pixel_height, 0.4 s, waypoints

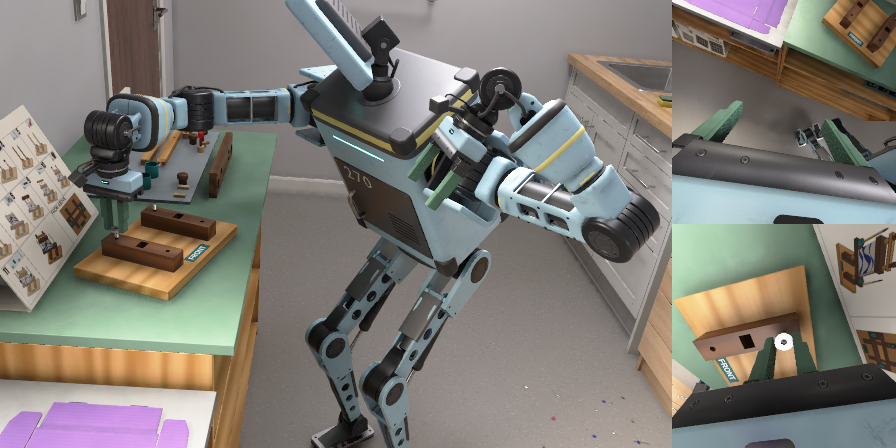R -404 671 1247, 0 100 1, -95 0 30, 24. L 194 461 1079, -50 86 -8, -16 0 99, 110. Base. Camera 765, 4 45 89, 100 -8 0

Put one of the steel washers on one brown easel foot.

R115226089500500500476 L423186305 B500500500
